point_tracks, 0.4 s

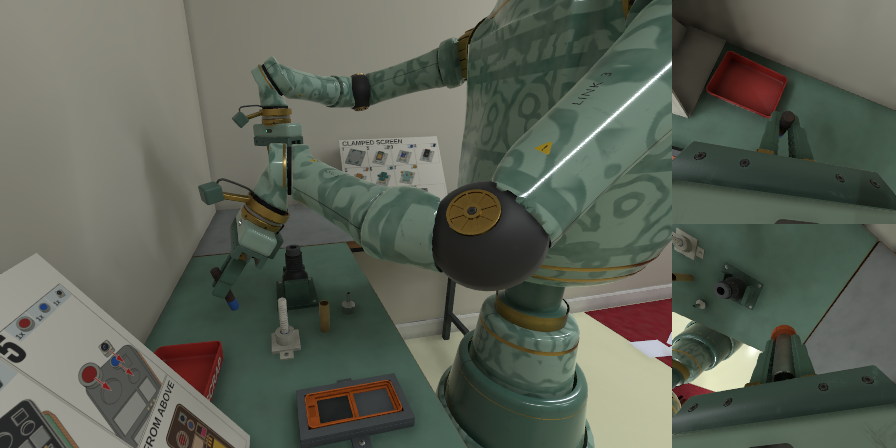R -127 -108 745, 3 94 33, -80 -18 57, 22. L -179 96 500, -53 83 15, -31 -36 88, 13. Base. Camera 374, -2 -94 -33
0: (275.6, 122.9, 0.705)
1: (286.7, 177.6, 0.733)
2: (274.2, 175.9, 0.757)
10: (258.6, 220.3, 0.481)
11: (220.7, 279.0, 0.514)
12: (220.6, 290.1, 0.485)
base: (0.000, 0.000, 0.000)

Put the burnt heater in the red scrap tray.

0: (275.8, 122.8, 0.705)
1: (285.8, 177.4, 0.735)
2: (275.1, 175.9, 0.755)
10: (219.7, 240.1, 0.447)
11: (187.6, 314.6, 0.460)
12: (190.7, 321.8, 0.445)
